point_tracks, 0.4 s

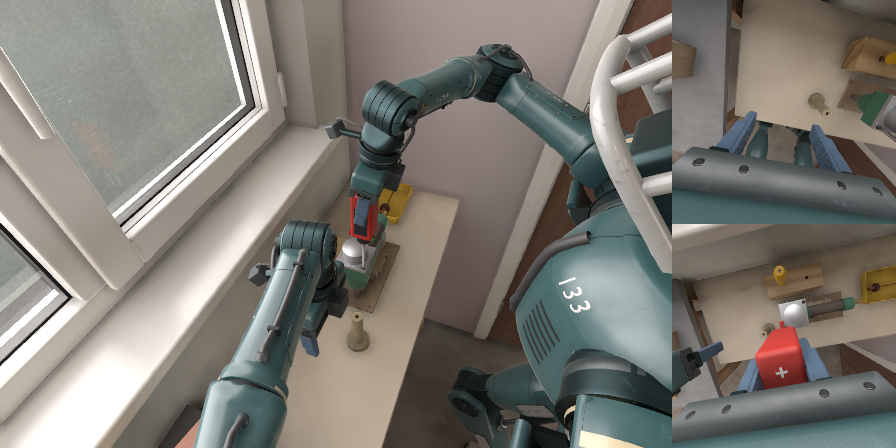R 53 -26 690, -10 65 76, 37 -68 63, 42. L -22 173 639, 7 70 71, 39 -67 63, 74. Base. Camera 817, -7 -70 -71
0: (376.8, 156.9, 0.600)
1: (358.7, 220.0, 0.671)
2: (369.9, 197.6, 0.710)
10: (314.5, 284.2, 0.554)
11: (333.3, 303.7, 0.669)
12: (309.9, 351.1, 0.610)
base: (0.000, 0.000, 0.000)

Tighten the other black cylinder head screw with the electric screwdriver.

0: (376.0, 160.0, 0.606)
1: (359.2, 220.6, 0.679)
2: (368.5, 201.9, 0.712)
10: (314.1, 284.1, 0.555)
11: (333.0, 303.6, 0.669)
12: (309.5, 351.0, 0.610)
